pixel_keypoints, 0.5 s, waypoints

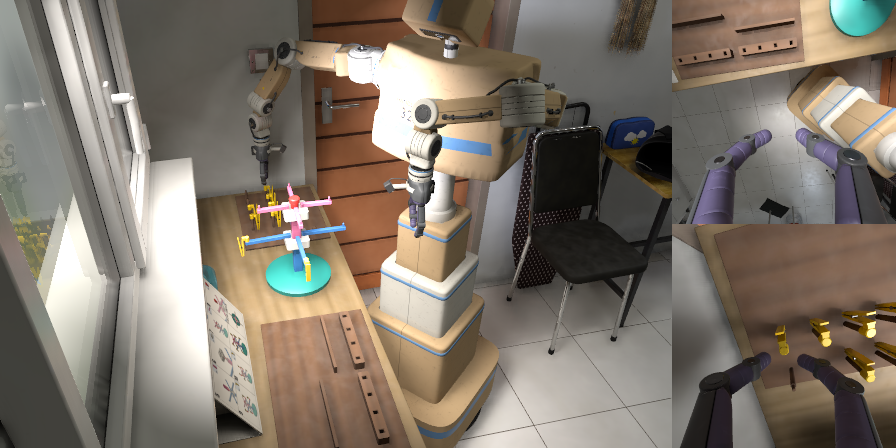R -267 -171 2142, 1 83 56, -2 56 -83, 30, tips 0 -23 146, 0 23 146. L 203 9 1448, 0 82 57, -11 -56 82, 27, tips 0 22 146, 0 -22 147. Base. Camera 1177, -1 -82 -57

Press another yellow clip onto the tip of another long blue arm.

R426396506429432508428445504t500499500 L582443500576495502580512498t500500500i500501499 B500500500
